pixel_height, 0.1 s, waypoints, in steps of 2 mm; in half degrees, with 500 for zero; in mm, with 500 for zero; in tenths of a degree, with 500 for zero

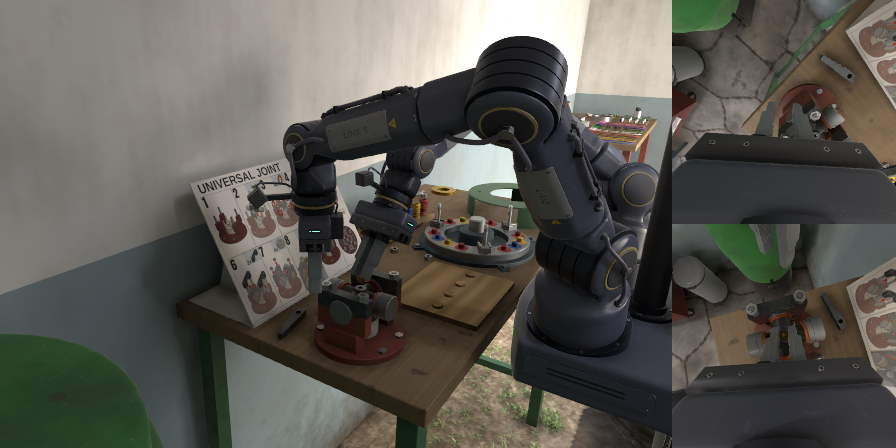R 49 387 839, -40 83 -39, -70 0 71, 12. L -31 368 759, 1 100 0, -6 0 100, 24. Base. Camera 1375, 0 34 94, 100 -1 0

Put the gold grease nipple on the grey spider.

R361273492500500500488 L314280503501501500500 B500500500
